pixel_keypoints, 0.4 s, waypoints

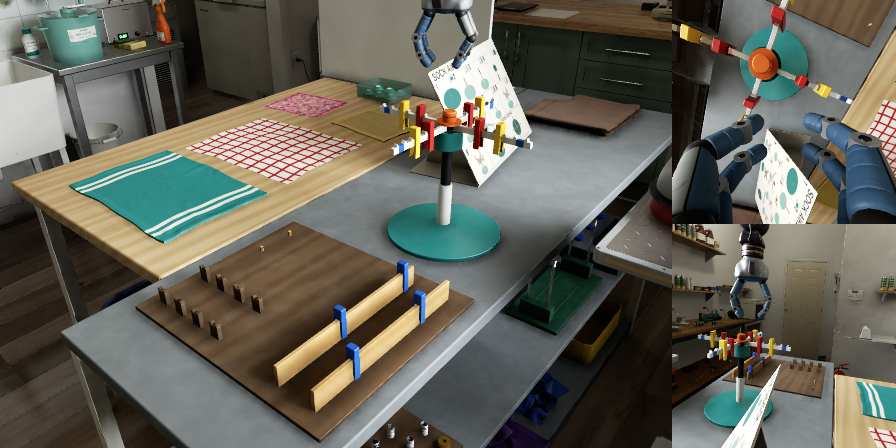R 213 -328 1154, 4 87 50, -94 -14 32, 40, tips 18 -28 146, 18 28 146, -18 27 146, -18 -27 146. Base. Camera 1499, -4 -87 -49

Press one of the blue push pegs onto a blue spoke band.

R562155443576253460546258431t500500500i500501500m500500500r500499500 B500499500
